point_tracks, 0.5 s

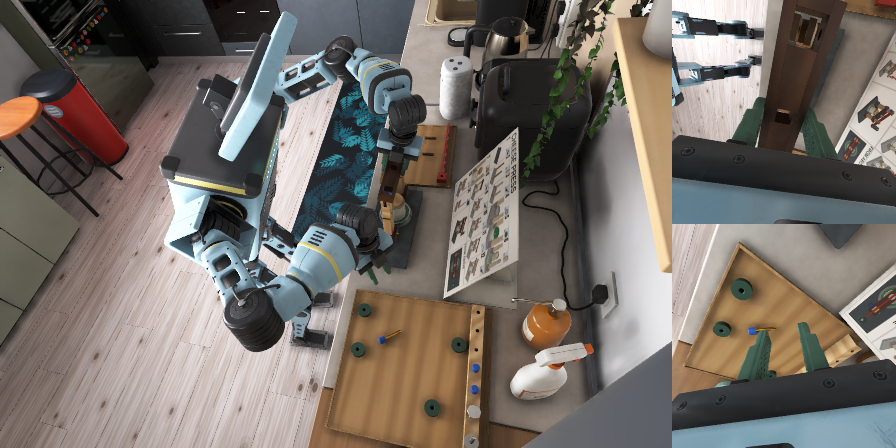R 114 130 1081, 33 67 67, 78 -59 20, 34. L 161 -154 1167, -3 53 85, 96 25 -12, 43. Base. Camera 2028, -17 -56 -81
0: (366.6, 244.0, 1.001)
1: (371.4, 279.9, 1.076)
2: (387.2, 267.1, 1.087)
10: (400.0, 137.1, 1.065)
11: (404.1, 170.2, 1.163)
12: (381.9, 164.8, 1.171)
base: (0.000, 0.000, 0.000)

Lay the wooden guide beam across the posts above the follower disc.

0: (360.7, 268.9, 1.002)
1: (373.8, 302.5, 1.072)
2: (382.9, 284.9, 1.093)
10: (399.8, 137.1, 1.065)
11: (402.1, 169.7, 1.164)
12: (383.4, 165.1, 1.170)
